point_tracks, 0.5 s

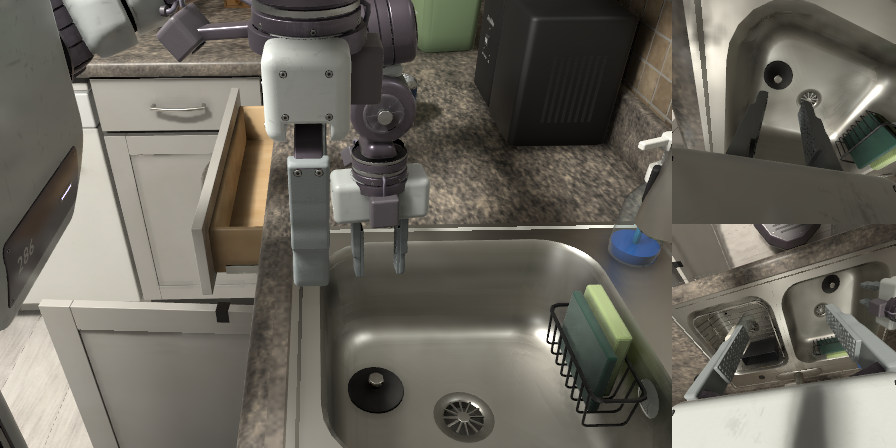R -18 -5 433, 0 82 58, -3 -58 82, 104. L 55 59 766, 4 84 54, 99 -8 7, 40. Camera 681, 0 -82 -58
0: (306.5, 52.9, 0.364)
1: (310.4, 270.7, 0.382)
2: (311.0, 172.4, 0.484)
10: (378.3, 187.2, 0.702)
11: (401.2, 267.1, 0.768)
12: (354.7, 271.3, 0.764)

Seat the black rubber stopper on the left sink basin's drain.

0: (305.7, 52.9, 0.364)
1: (309.8, 270.8, 0.382)
2: (310.5, 172.3, 0.484)
10: (387.2, 280.4, 0.732)
11: (405.3, 348.1, 0.802)
12: (360.5, 349.2, 0.801)
